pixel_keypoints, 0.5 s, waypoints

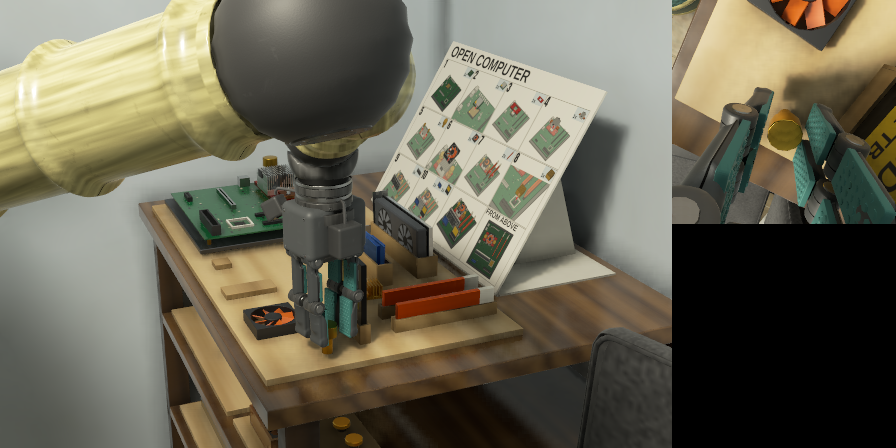R -11 111 1123, 1 94 35, 80 -22 56, 28. Camera 544, -1 -94 -35

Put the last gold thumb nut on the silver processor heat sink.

R487476495482626502496619488
